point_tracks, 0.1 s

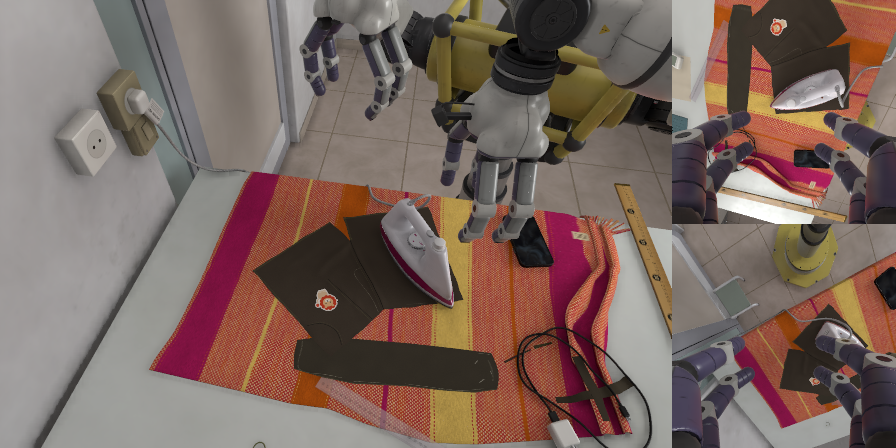R 36 -276 912, 0 64 77, 79 48 -40, 117, tips 29 -77 234, 29 66 234, -29 66 234, -29 -66 234. L 248 -36 789, -5 70 71, -4 -71 70, 121, tips 29 78 235, 29 -68 235, -29 -68 235, -29 68 235. Camera 837, 0 -64 -77
0: (354.3, 33.8, 0.820)
1: (326.7, 78.5, 0.940)
2: (379.7, 102.0, 0.885)
3: (0.029, -0.077, 0.234)
4: (0.029, 0.066, 0.234)
5: (-0.029, 0.066, 0.234)
6: (-0.029, -0.066, 0.234)
10: (493.3, 148.2, 0.704)
11: (463.4, 177.9, 0.839)
12: (483.7, 231.6, 0.740)
13: (0.029, 0.078, 0.235)
14: (0.029, -0.068, 0.235)
15: (-0.029, -0.068, 0.235)
16: (-0.029, 0.068, 0.235)

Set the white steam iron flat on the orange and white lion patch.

0: (354.2, 33.8, 0.820)
1: (330.2, 80.1, 0.936)
2: (375.6, 100.3, 0.889)
3: (0.029, -0.067, 0.234)
4: (0.029, 0.054, 0.234)
5: (-0.029, 0.054, 0.234)
6: (-0.029, -0.054, 0.234)
10: (486.9, 144.6, 0.717)
11: (463.8, 178.6, 0.845)
12: (470.0, 222.4, 0.759)
13: (0.029, 0.068, 0.235)
14: (0.029, -0.056, 0.235)
15: (-0.029, -0.056, 0.235)
16: (-0.029, 0.056, 0.235)
